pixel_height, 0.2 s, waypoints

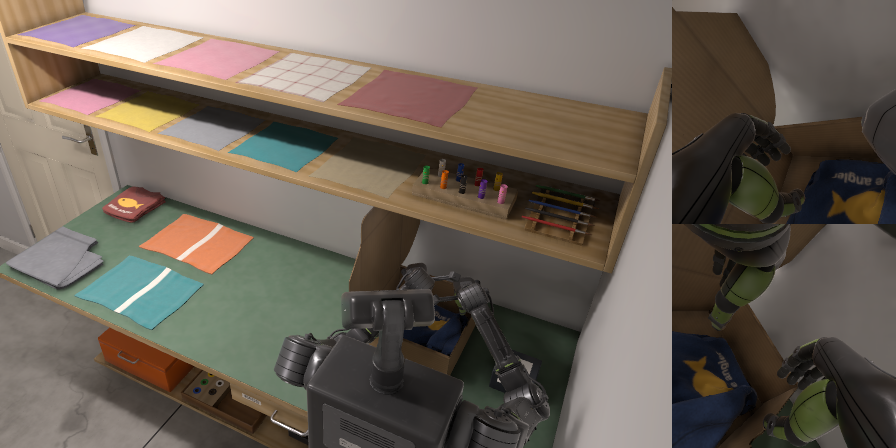R 382 1202 1278, 16 95 26, 0 -26 97, 44, tips 15 17 125, 21 76 125, 4 76 125, -13 76 122, -28 79 109. L 272 1198 1343, 16 95 26, 7 26 -96, 44, tips 15 -18 124, 21 -76 125, 4 -76 126, -13 -77 122, -28 -79 109. Base. Camera 1384, 0 58 82, 100 0 0

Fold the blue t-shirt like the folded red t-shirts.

R459302127489498506502t500500500i500501500m500501500r500500500l500501500 L423290126490507507501t500501500i500500500m500500500r500500500l500500500 B500500500
